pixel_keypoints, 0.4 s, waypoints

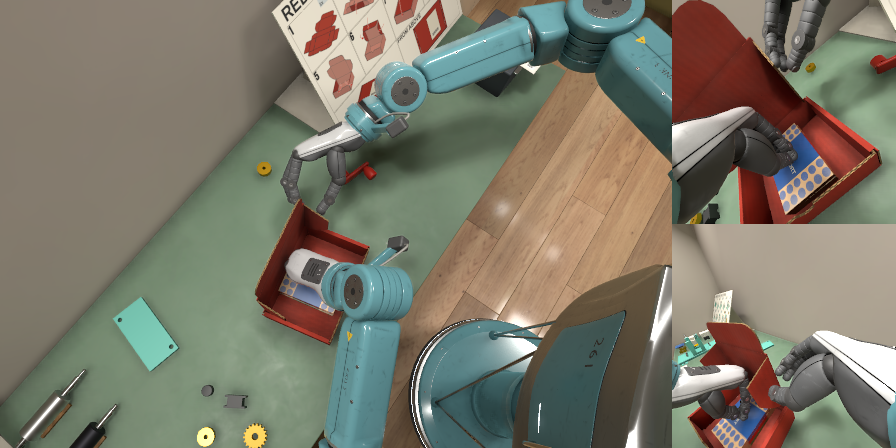R -39 -30 689, -15 94 30, -99 -16 2, 17, tips 15 31 123, 20 62 124, 4 64 124. L -34 92 739, 3 32 95, 91 39 -16, 0, tips 13 -46 122, 22 -45 123, 5 -49 124. Base. Camera 770, 0 -32 -95

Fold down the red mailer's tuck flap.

R454306396470426448443422455t500498501i501504501m500501501 L473558518484587515474580515t505480491i497511495m500507497 B500500500
